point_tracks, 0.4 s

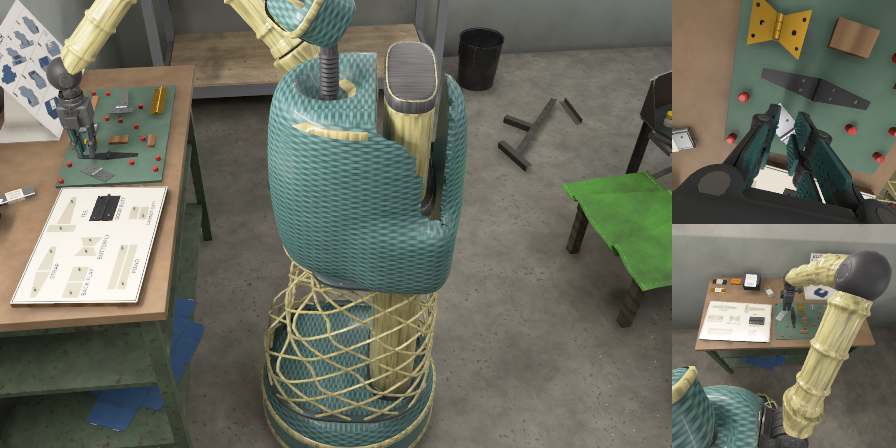R -693 -212 1930, 1 75 67, 100 -5 4, 20. Base. Camera 1208, 0 -74 -67
0: (74.4, 109.8, 1.850)
1: (78.2, 147.1, 1.929)
2: (92.7, 146.5, 1.931)
base: (0.000, 0.000, 0.000)

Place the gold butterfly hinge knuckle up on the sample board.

0: (69.8, 95.9, 1.903)
1: (73.6, 132.6, 1.982)
2: (87.8, 132.0, 1.984)
